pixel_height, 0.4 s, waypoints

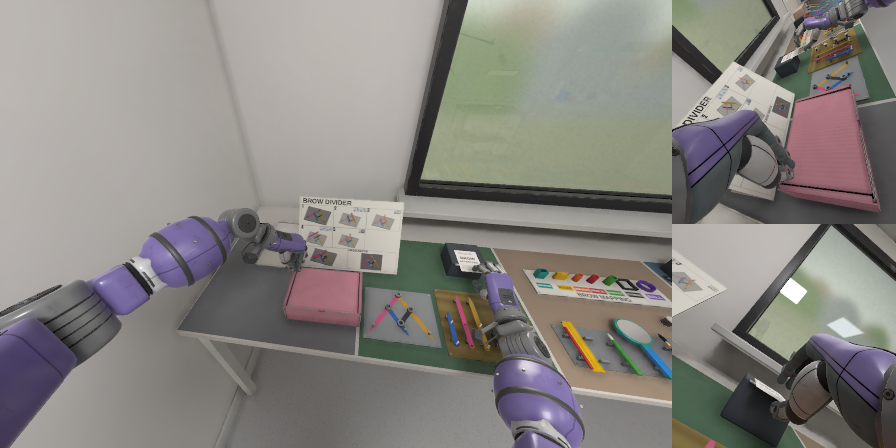R 425 551 421, 11 57 81, 8 -82 57, 25, tips 15 27 124, 21 66 125, 4 67 126, -13 67 121. L -115 510 423, 0 100 2, -90 1 -43, 0, tips 15 -41 124, 21 -51 126, 4 -49 125, -13 -51 122. Base. Camera 636, 0 64 77, 100 0 0

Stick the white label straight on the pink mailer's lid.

R470270072t500500500i500500500m500500500r500500500 L295266125500500500500t501496499i500503499m500501500r500500500
